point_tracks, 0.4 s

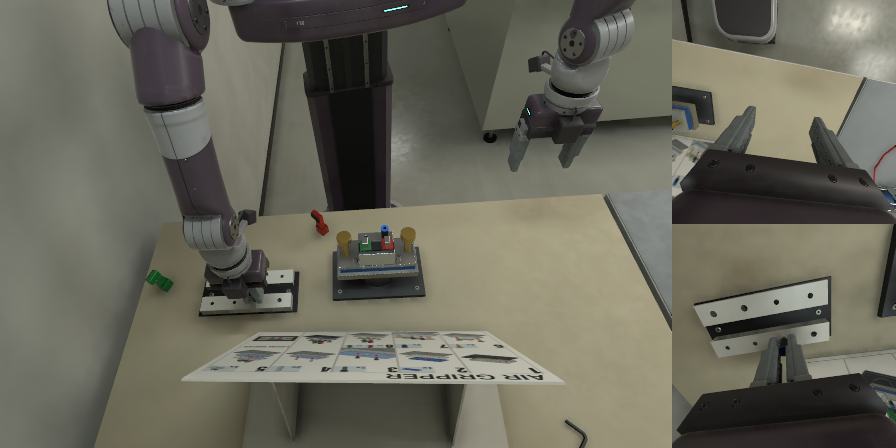R -157 134 749, 10 58 81, 100 -6 -7, 12. L 353 -111 685, 10 58 81, 99 -6 -9, 76. Base. Camera 719, -10 -58 -81
0: (232.6, 262.1, 0.652)
1: (243.7, 294.0, 0.750)
2: (260.5, 293.2, 0.748)
10: (563.9, 101.2, 0.588)
11: (567.5, 156.7, 0.681)
12: (510.1, 160.7, 0.689)
base: (0.000, 0.000, 0.000)

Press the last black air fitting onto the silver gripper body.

0: (242.3, 235.6, 0.606)
1: (256.5, 272.8, 0.704)
2: (267.6, 272.2, 0.703)
10: (563.9, 101.1, 0.588)
11: (567.5, 156.6, 0.681)
12: (510.1, 160.6, 0.689)
